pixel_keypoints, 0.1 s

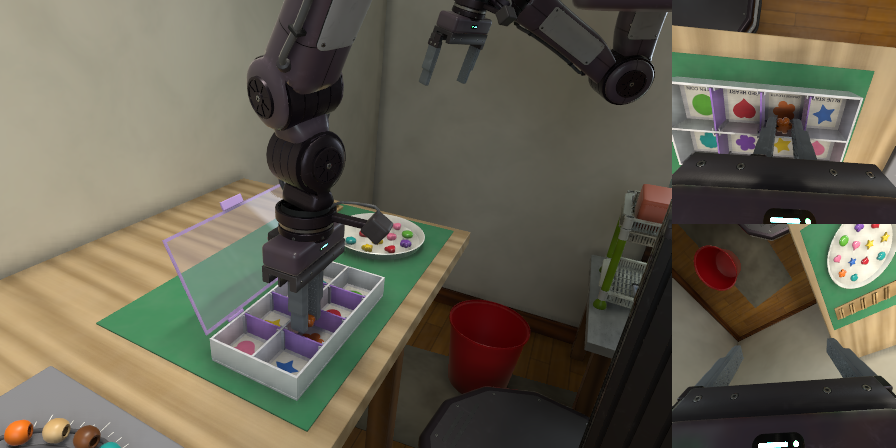R 224 -302 906, -21 79 58, -79 21 -58, 110. L -38 116 561, -3 90 43, -49 36 -80, 20. Camera 1169, 3 -91 -42

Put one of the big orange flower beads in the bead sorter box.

R628189502 L468532520458669511478639524
